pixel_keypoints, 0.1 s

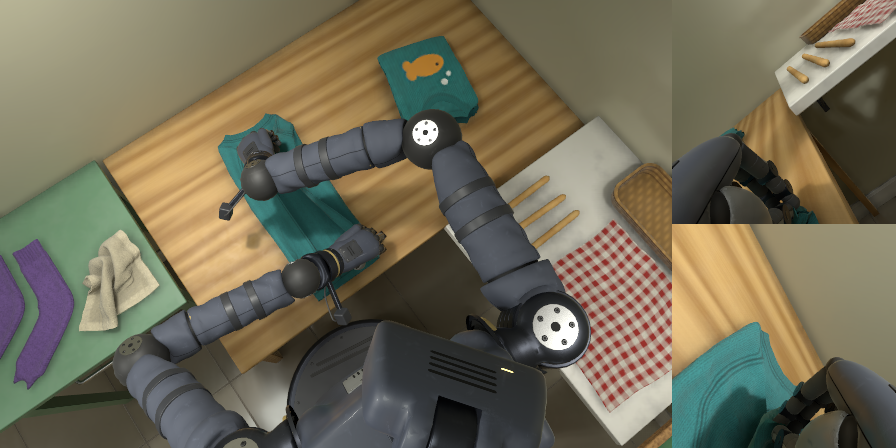R -145 -138 1197, 34 3 94, -63 -73 25, 0, tips 15 48 120, 18 58 125, 3 55 123, -13 52 122, -28 55 110. L 83 60 1182, 30 5 95, -77 59 22, 0, tips 12 -48 121, 20 -54 126, 2 -57 126, -13 -48 122, -27 -50 110. Base. Camera 1990, 0 -26 -96

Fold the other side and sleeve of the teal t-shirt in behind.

R403400513433415511428405511t505523487i502479491m501493497r500500500l500500500 L521544504533545503540537503t507475485i500521490m502513493r500499500l500500500 B500500500
